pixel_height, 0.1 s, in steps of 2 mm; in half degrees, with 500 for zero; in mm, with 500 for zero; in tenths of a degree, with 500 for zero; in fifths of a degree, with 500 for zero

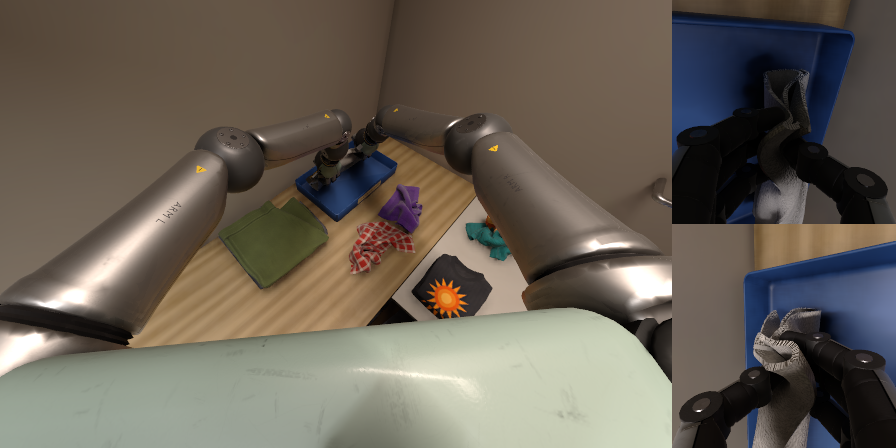R 94 614 738, -18 80 58, 65 53 -54, 6, tips 0 -7 142, 23 6 145, 0 16 147, -23 6 143. L -47 615 601, -19 88 43, -66 -44 61, 7, tips 0 7 143, 23 -8 144, 0 -18 146, -23 -9 144. Base. Head -5 58. Camera 1481, 0 85 52, 100 0 0

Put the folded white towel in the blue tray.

R361150432497500499494t500519488i500491496m500484493r500495498 L325175431499500499493t500478487i500507497m500516494r500509496 B500500500
